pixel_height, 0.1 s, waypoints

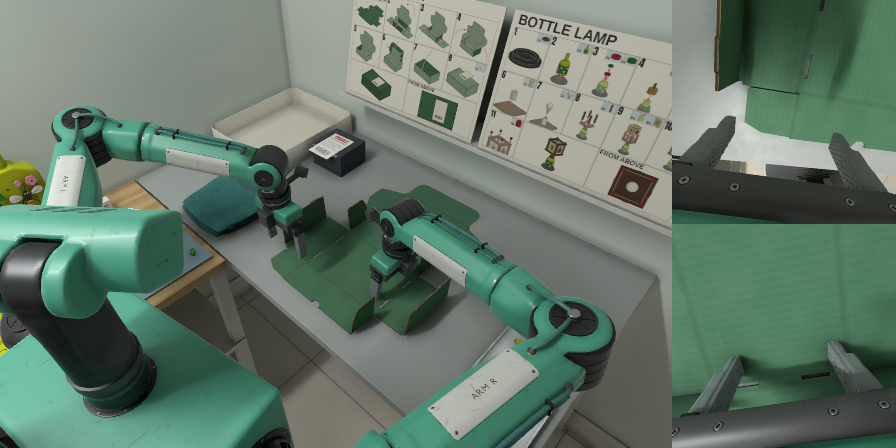R 78 822 698, -10 99 10, 71 0 70, 90. L -155 760 776, 6 100 -3, 69 -6 -72, 100. Base. Camera 837, -4 67 74, 100 5 0

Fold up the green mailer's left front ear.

R389285000501501500501 L287247056499500502500 B500500500
